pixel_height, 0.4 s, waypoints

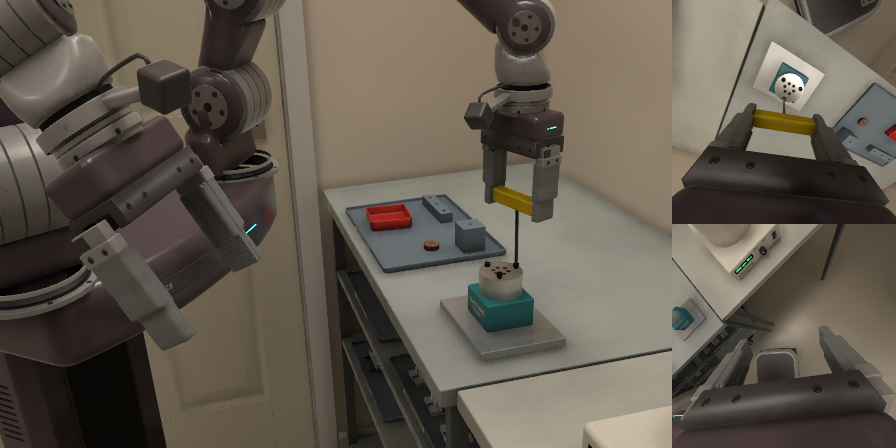R -110 223 433, 48 87 -10, -34 8 -94, 94. L 217 317 809, -1 100 0, -51 -1 86, 75. Base. Camera 503, -3 38 92, 100 7 0

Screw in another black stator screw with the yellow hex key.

R207287280 L515201184498608501490 B500500500
